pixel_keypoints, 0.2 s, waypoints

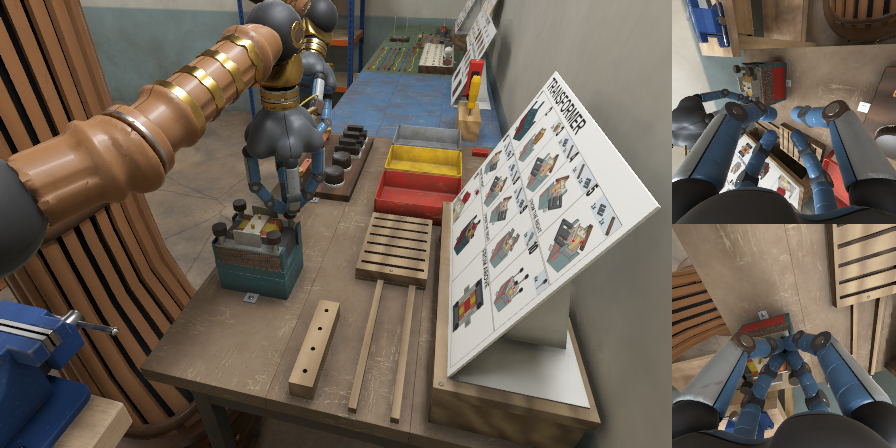R -85 -38 722, 0 82 58, 27 56 -79, 7, tips 0 -12 176, 14 -3 177, 2 14 177, -15 4 177. L -85 -196 863, -17 97 -15, -56 3 83, 35, tips 0 28 179, 27 0 179, 0 -28 179, -28 0 178. Base. Camera 542, 0 -82 -58

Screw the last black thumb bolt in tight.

R447374501451463497453471505t500499499i496503497m498496497r505496497 L470288500453368503467359497t500500500i501500500m500500500r500500500 B500500500
